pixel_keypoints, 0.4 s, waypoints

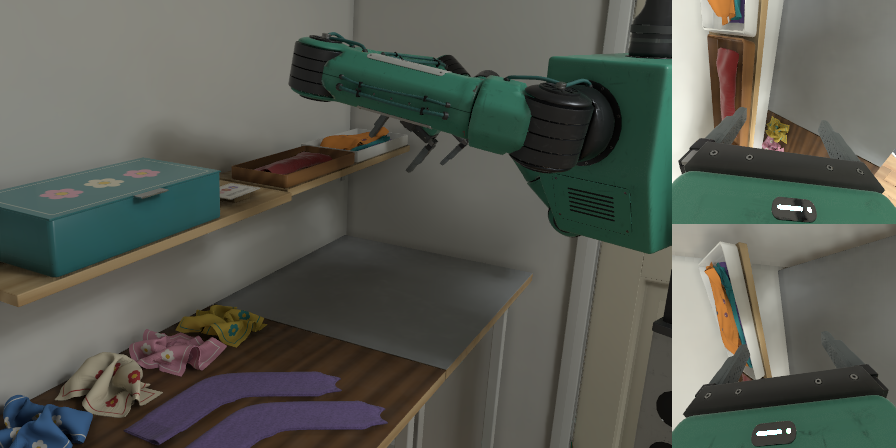R 240 -206 1823, -56 59 59, 67 74 -10, 107. L 128 -167 1597, -52 67 52, 70 69 -20, 107. Base. Camera 689, 3 -95 -30

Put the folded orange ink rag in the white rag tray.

R626342496578361496612418494 L588336486578428484536369486 B500500500
